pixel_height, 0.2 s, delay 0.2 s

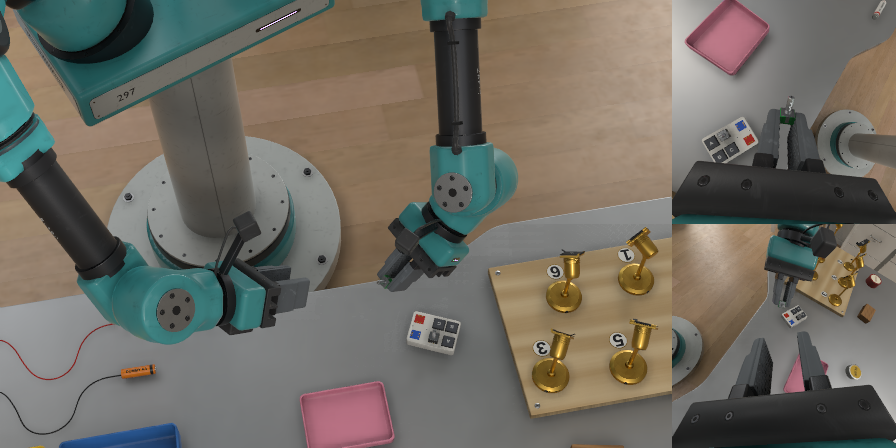R -98 1181 672, 76 51 40, 62 -38 -68, 30. L 41 1292 748, -60 72 -35, -57 -7 82, 13. Camera 1398, -3 84 54, 100 3 0

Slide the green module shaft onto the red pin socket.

R334264207500500500500 L402273120482524511487
